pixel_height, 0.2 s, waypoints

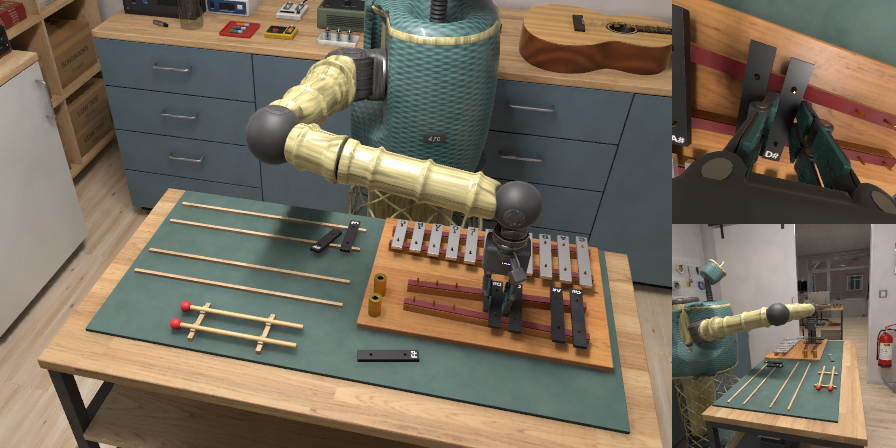R 326 909 934, 0 100 0, -97 0 23, 23. Base. Camera 977, 0 61 79, 100 -1 0

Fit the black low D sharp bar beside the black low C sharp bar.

R496298067500502500504 B500500500
